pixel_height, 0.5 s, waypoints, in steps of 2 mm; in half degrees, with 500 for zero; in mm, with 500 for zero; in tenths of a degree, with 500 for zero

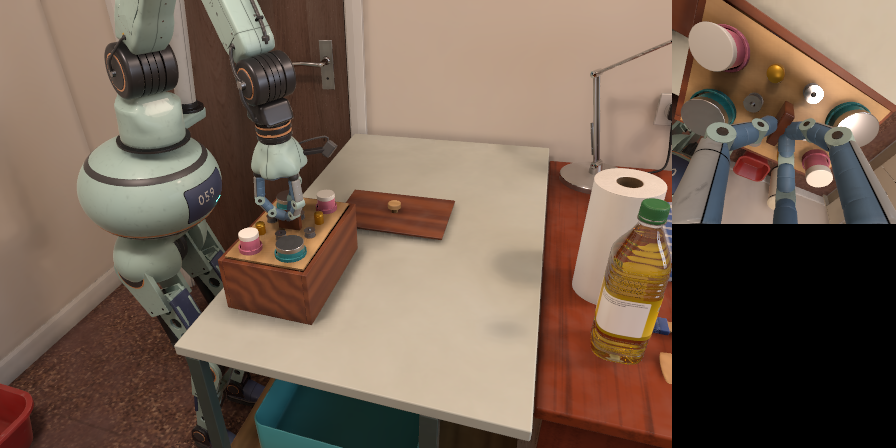R -121 478 836, 2 100 3, -35 3 -94, 6, tips 0 -16 145, 6 6 142, -5 6 142. Base. Camera 1426, -3 52 85, 100 7 0

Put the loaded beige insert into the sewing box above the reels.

R287216470500500500494t500519489i486489489m514489489 B500500500
